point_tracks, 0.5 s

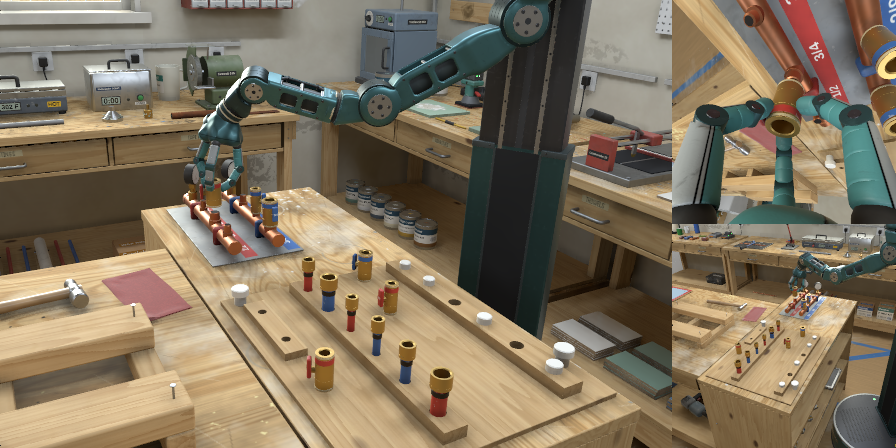R -274 -89 1445, -20 97 16, 82 25 -51, 28, tips 0 -20 151, 20 11 151, -20 12 151. Base. Camera 594, 3 -93 -37
0: (221.1, 129.9, 1.426)
1: (204.4, 180.9, 1.457)
2: (220.0, 185.6, 1.433)
3: (0.000, -0.020, 0.151)
4: (0.020, 0.011, 0.151)
5: (-0.020, 0.012, 0.151)
base: (0.000, 0.000, 0.000)

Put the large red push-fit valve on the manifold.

0: (221.8, 139.6, 1.434)
1: (207.4, 190.8, 1.461)
2: (218.1, 194.1, 1.445)
3: (0.000, 0.013, 0.130)
4: (-0.017, -0.014, 0.118)
5: (0.016, -0.011, 0.123)
